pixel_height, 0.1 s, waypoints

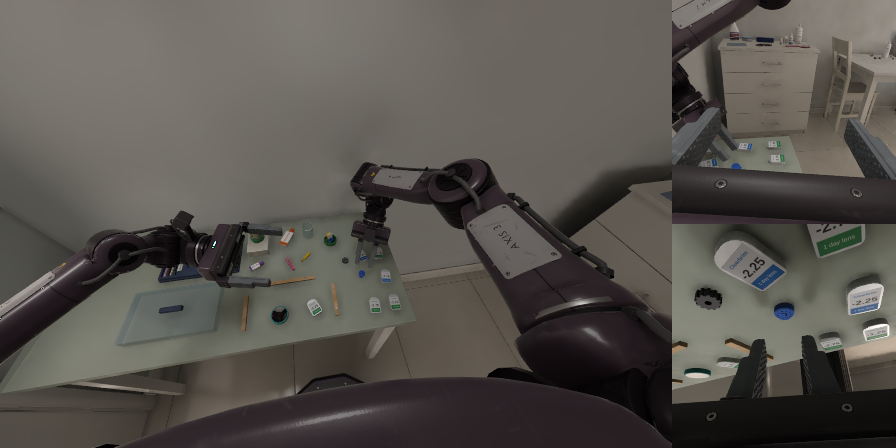R 89 612 360, -20 76 -61, 95 0 -32, 31. L -134 395 248, 100 7 -4, -4 2 -100, 110. Base. Head -9 50. Camera 667, 0 77 64, 100 0 0

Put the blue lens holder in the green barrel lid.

R363261055501500500500 L270254272500500500500 B500500500 E496500
